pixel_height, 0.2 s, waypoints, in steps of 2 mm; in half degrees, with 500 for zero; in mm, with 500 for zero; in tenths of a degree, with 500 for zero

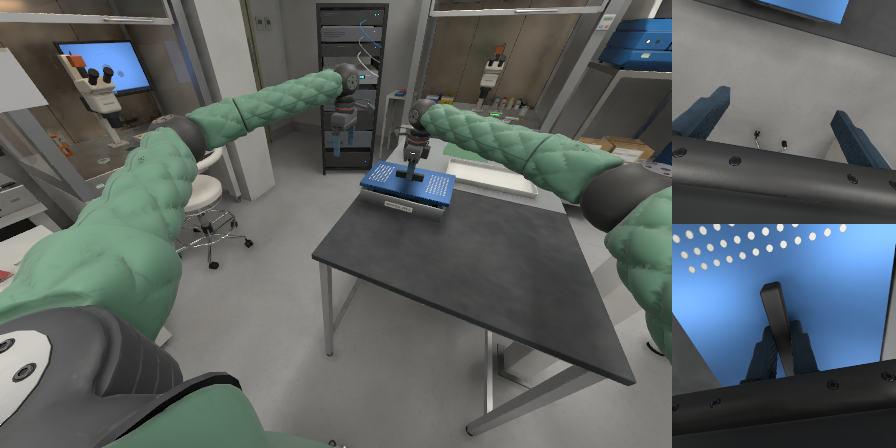R 270 408 762, 0 100 0, 45 0 89, 16. L 29 326 827, 0 100 0, -45 0 -89, 110. Base. Camera 1268, 0 64 77, 100 0 0

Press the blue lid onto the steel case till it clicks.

R407179421500500500485 L343146470500501500500 B500500500
